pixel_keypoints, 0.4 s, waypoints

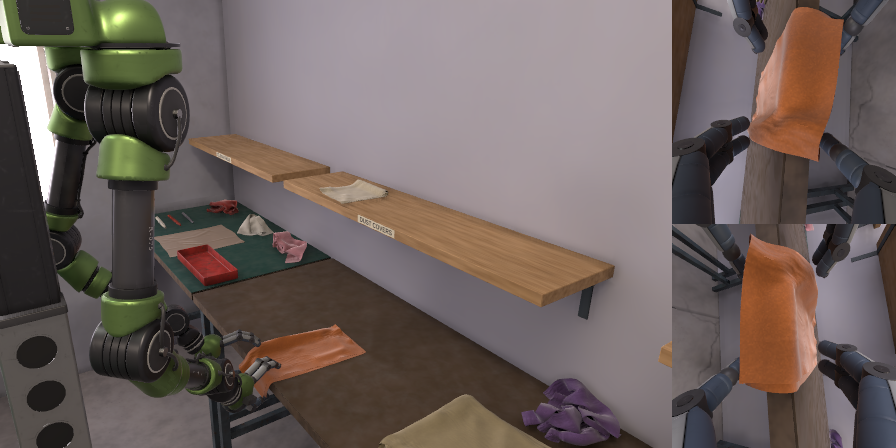R -175 408 1366, 51 0 86, 26 -95 -15, 75, tips 0 -47 145, 12 45 147, -12 45 147. L -236 369 1456, 94 21 25, -26 95 15, 74, tips 0 47 145, 12 -45 147, -12 -45 147. Base. Camera 1607, 0 -94 -33

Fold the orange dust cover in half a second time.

R393726479421736481429682480t500499500i500500500m500500500 L364668483405704484414652483t500500500i500500500m500500500 B500500500
